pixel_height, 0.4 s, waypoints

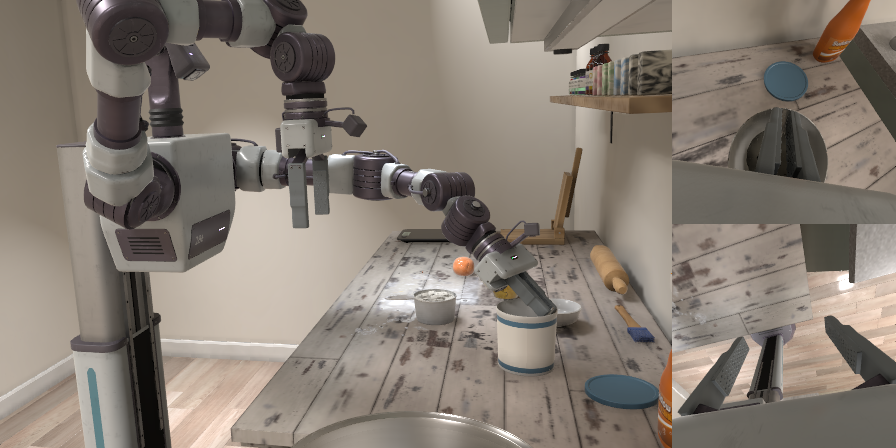R -45 158 965, 0 100 0, -25 0 -97, 104. L 345 369 1051, 52 64 -56, -73 0 -68, 8. Camera 470, -1 18 98, 100 5 0

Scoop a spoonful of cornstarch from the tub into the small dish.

R311212312500500500500 L552314111520519506492
